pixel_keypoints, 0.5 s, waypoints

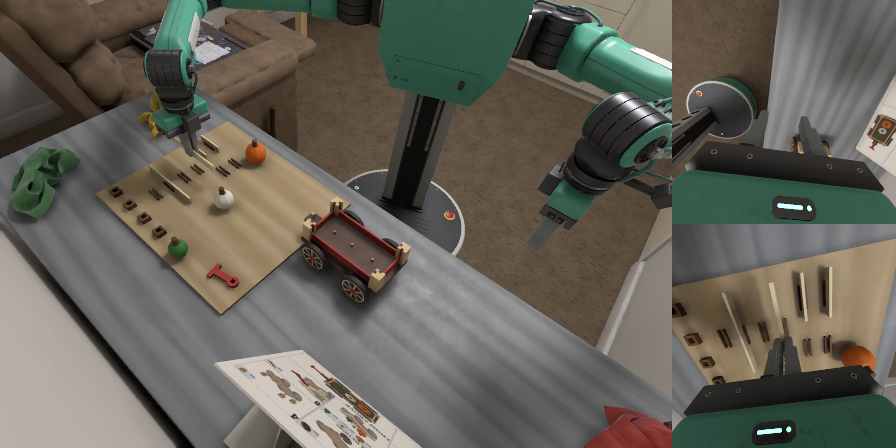R -348 -180 951, -6 64 77, 65 -56 51, 4. L 344 13 654, -8 63 78, -66 55 -51, 46. Camera 724, 6 -63 -78

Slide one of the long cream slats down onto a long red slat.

R366310409374383420380378417 L747434500697527500712494500
